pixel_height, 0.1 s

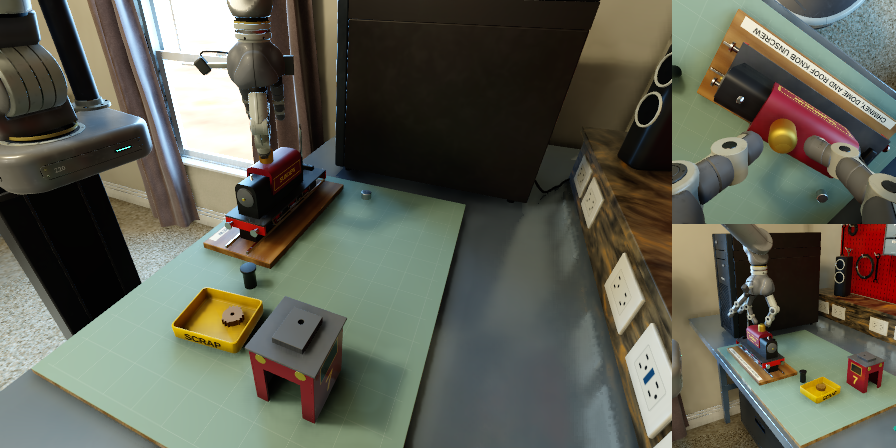R -136 247 666, 0 100 0, -12 0 99, 35, tips 0 -31 176, 30 124 157, 0 28 178, -30 125 157. Base. Camera 456, 1 55 83, 100 -2 0

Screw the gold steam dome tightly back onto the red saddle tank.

R264144199499449500500t500500500i500500500m500500500r500499501 B500500500
